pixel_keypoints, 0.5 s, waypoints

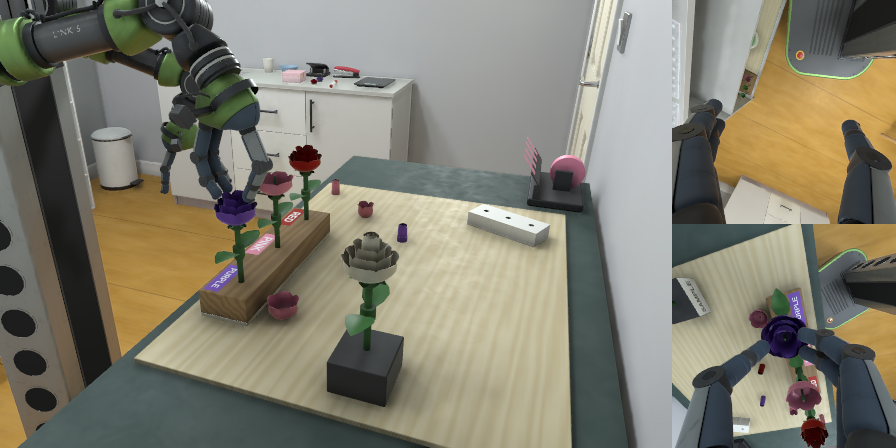R -140 -49 736, 0 91 42, -86 -22 46, 31, tips 0 -25 145, 12 23 147, -12 24 147. L -328 -94 1248, 15 90 42, -99 13 7, 126, tips 0 75 145, 12 -74 147, -12 -74 147. Base. Camera 1308, 0 -91 -42

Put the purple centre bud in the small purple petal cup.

R393293493417431492385420495t500499500i500501500m500501500 L346364500 B500500500
